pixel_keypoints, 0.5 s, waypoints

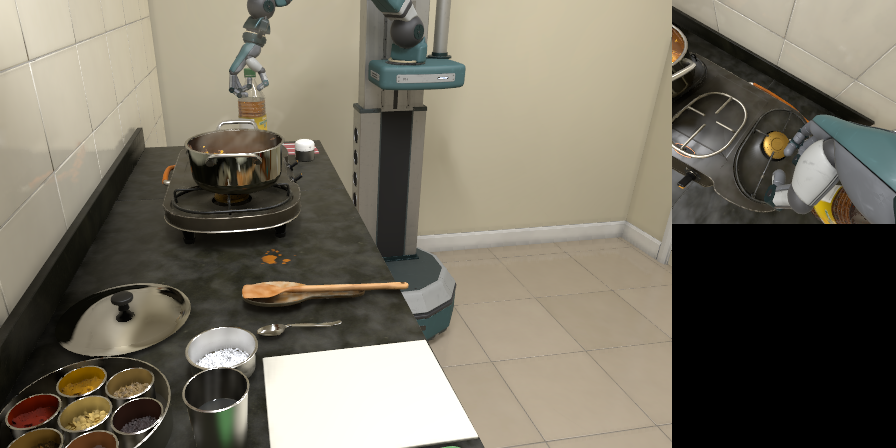R -225 -356 1468, 39 90 20, -92 38 8, 15, tips 17 26 106, 17 68 108, 6 44 75. Base. Camera 1343, 0 -91 -41

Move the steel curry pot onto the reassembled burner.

R387214451411274485398284473t500500500i500500500m500500500 B500500500
